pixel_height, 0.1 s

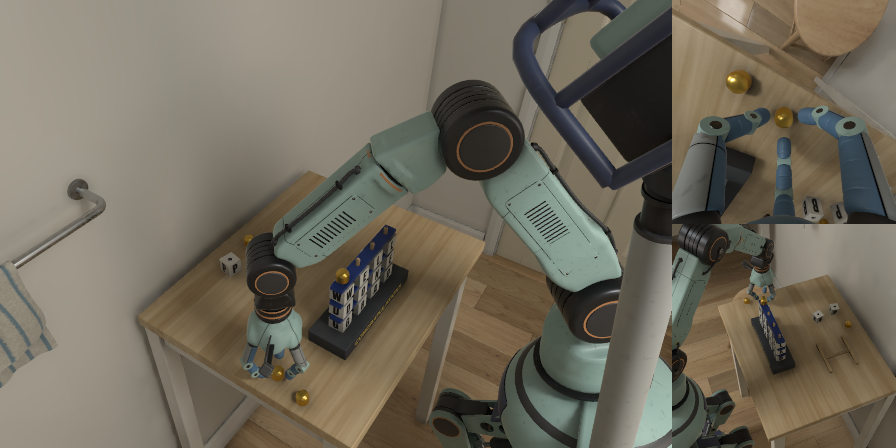R -80 846 584, 0 100 0, -84 0 55, 37, tips 0 -26 146, 23 13 146, -23 13 147. Base. Camera 880, 2 66 75, 100 -3 0

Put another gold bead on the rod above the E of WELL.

R277368023500500500492t500503499i497498499m504498499
